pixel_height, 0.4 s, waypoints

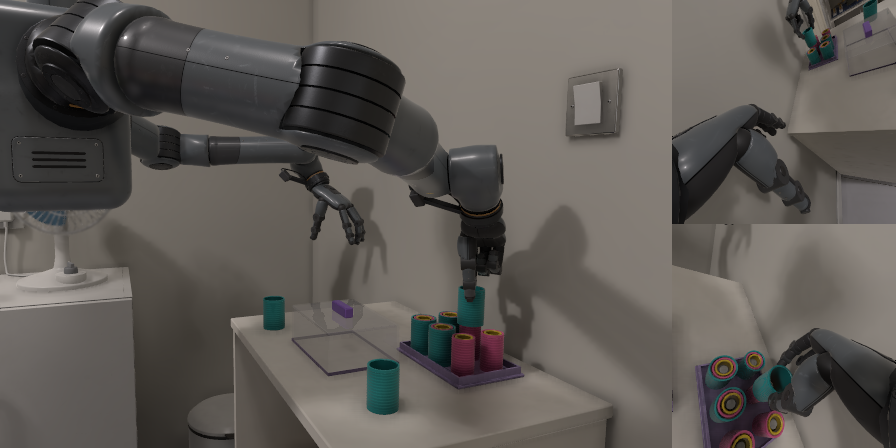R 231 195 850, -2 100 -1, 44 2 90, 24, tips 16 17 124, 26 70 125, 6 45 64, -13 42 57. L -4 169 1294, -1 100 0, -86 -1 51, 96, tips 17 13 122, 29 -106 123, 6 -107 125, -18 -107 121. Camera 319, 0 10 99, 100 -1 0

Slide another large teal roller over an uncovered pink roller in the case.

R472308089500500500484t502512499i499488497m500500500r500500500 L333236150
